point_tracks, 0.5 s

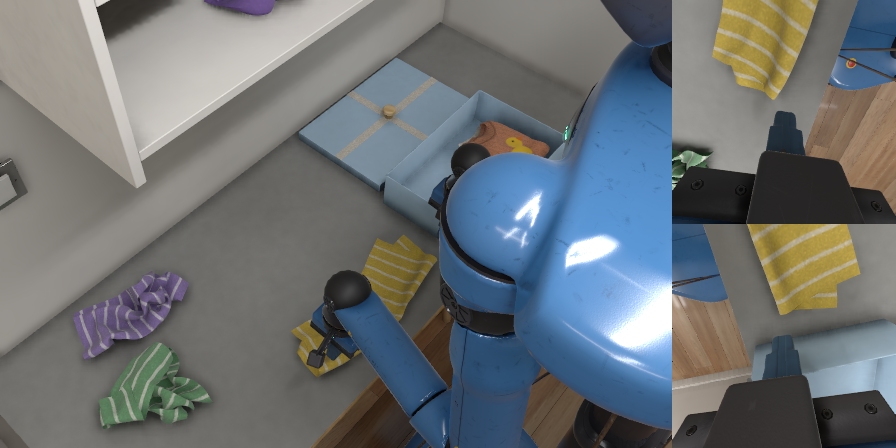R 230 12 1524, -9 56 83, -76 -57 30, 0. L -2 235 1347, -9 56 83, 76 58 -31, 0. Base. Camera 1333, 1 -61 -79
0: (457.6, 195.2, 1.425)
1: (448.3, 231.5, 1.521)
2: (440.6, 226.1, 1.527)
10: (340.3, 321.0, 1.248)
11: (338.0, 353.0, 1.344)
12: (329.9, 346.2, 1.350)
base: (0.000, 0.000, 0.000)

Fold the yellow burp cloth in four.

0: (439.1, 193.5, 1.445)
1: (439.0, 234.0, 1.535)
2: (419.4, 222.4, 1.549)
10: (329.4, 309.7, 1.276)
11: (335.5, 348.3, 1.365)
12: (316.8, 331.7, 1.383)
